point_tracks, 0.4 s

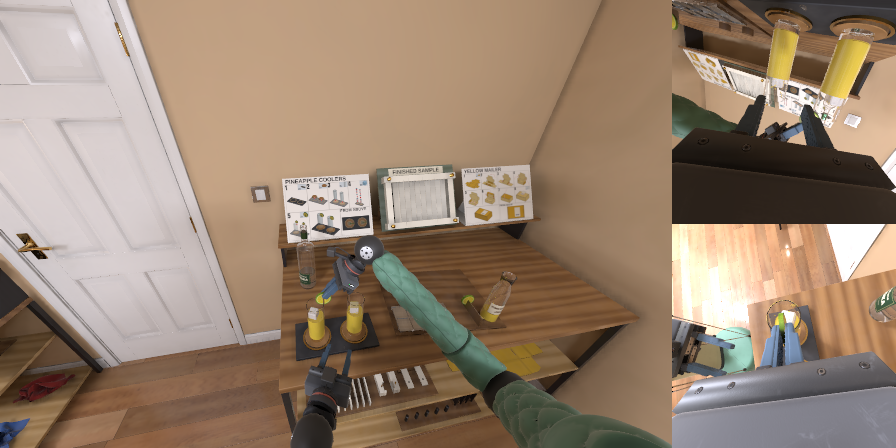R -32 226 729, -63 72 30, -18 -50 85, 6. L 7 372 648, 27 -37 89, -96 -14 23, 50. Base. Camera 802, 0 -86 -51
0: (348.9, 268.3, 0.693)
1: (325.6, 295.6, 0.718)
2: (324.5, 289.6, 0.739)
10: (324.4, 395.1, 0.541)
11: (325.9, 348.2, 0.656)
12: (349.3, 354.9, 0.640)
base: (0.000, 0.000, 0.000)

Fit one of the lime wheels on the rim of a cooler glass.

0: (348.8, 269.9, 0.695)
1: (325.4, 296.4, 0.723)
2: (324.5, 291.7, 0.740)
10: (324.4, 395.1, 0.541)
11: (325.8, 348.1, 0.656)
12: (349.3, 354.9, 0.640)
